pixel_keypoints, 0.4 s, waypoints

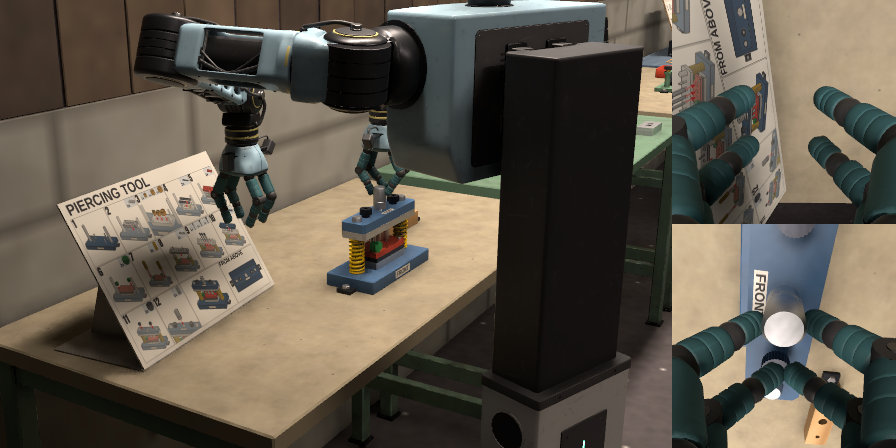R 97 -76 1852, 1 95 30, -91 -12 40, 20, tips 18 -18 131, 19 18 131, -19 7 127, -19 -7 127. L -165 -16 1639, 1 96 30, 85 15 -51, 34, tips 18 25 131, 19 -25 131, -19 -25 131, -19 25 131. Base. Camera 665, -1 -95 -30

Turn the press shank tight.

R551360494553449492549444496t500503499i500493498m500506502r500494502 L406389500420489501398482499t500500500i500501500m500501499r500499500 B500500500
